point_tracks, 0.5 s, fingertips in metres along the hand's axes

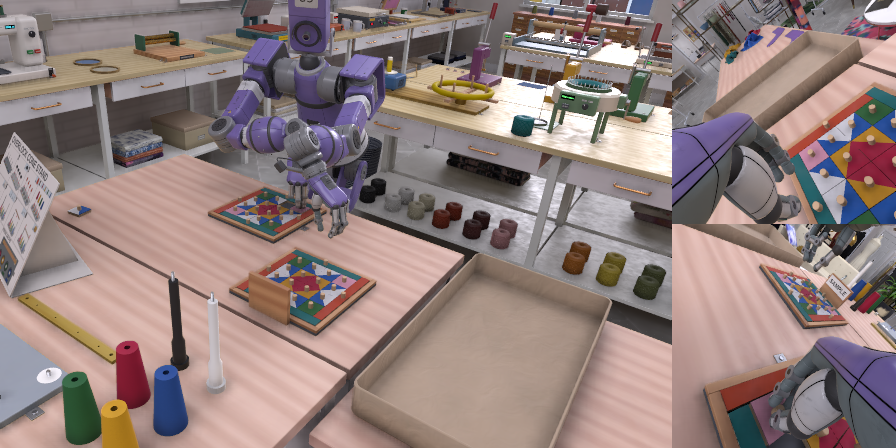R -110 -65 1712, -7 88 46, 3 46 -89, 4, tips 15 36 125, 25 54 126, 6 56 125, -10 41 65. L -23 13 1393, -7 88 46, -80 -33 51, 23, tips 15 -27 124, 23 -66 126, 7 -66 125, -10 -40 66. Base. Camera 777, 7 -88 -46
0: (301.1, 165.7, 1.657)
1: (299.7, 200.2, 1.723)
2: (299.5, 203.5, 1.702)
3 thumb: (0.015, 0.036, 0.125)
4 index: (0.025, 0.054, 0.126)
5 middle: (0.006, 0.056, 0.125)
6 ring: (-0.010, 0.041, 0.065)
10: (328.7, 184.6, 1.337)
11: (319.1, 225.4, 1.404)
12: (332.7, 231.1, 1.382)
13 thumb: (0.015, -0.027, 0.124)
14 index: (0.023, -0.066, 0.126)
15 middle: (0.007, -0.066, 0.125)
16 ring: (-0.010, -0.040, 0.066)
base: (0.000, 0.000, 0.000)

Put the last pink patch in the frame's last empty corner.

0: (301.7, 167.8, 1.658)
1: (300.2, 202.3, 1.723)
2: (300.1, 205.4, 1.704)
4 index: (0.025, 0.053, 0.126)
6 ring: (-0.010, 0.041, 0.064)
10: (328.7, 184.4, 1.337)
11: (319.1, 225.3, 1.404)
12: (332.7, 230.9, 1.382)
14 index: (0.023, -0.065, 0.126)
15 middle: (0.007, -0.065, 0.125)
